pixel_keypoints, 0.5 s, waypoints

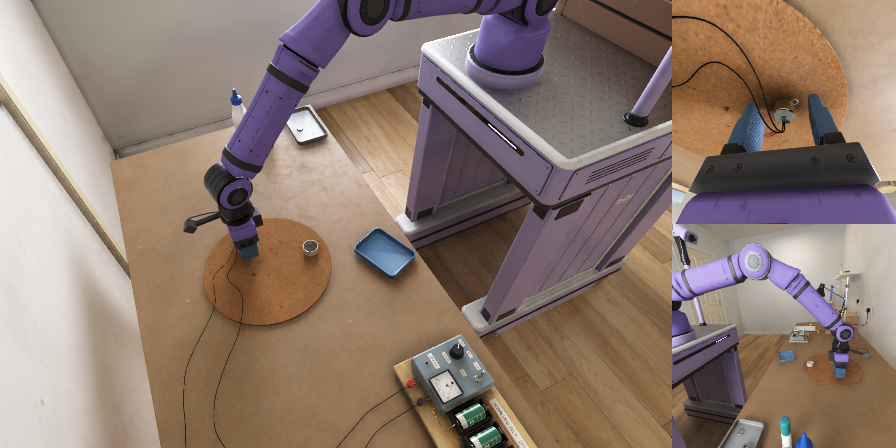R -209 45 984, 2 64 77, -42 -69 59, 56. Camera 810, -2 -64 -77

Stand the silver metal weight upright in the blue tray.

R400479505412539516408521494
